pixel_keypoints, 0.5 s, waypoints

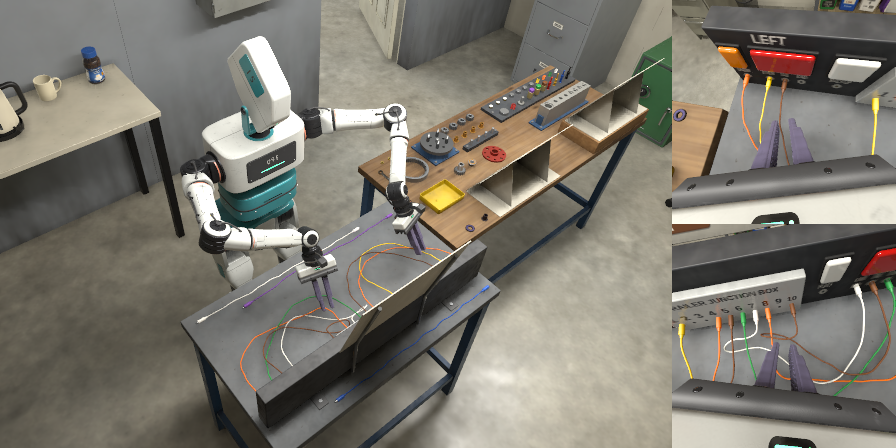R -30 274 1939, 24 90 37, -93 33 -19, 19. L 310 93 2125, 38 80 46, -55 60 -59, 19. Base. Camera 1716, 4 -67 -74

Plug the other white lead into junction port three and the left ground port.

R432576494438624489428623494 L542484512555521519555509521 B500500500
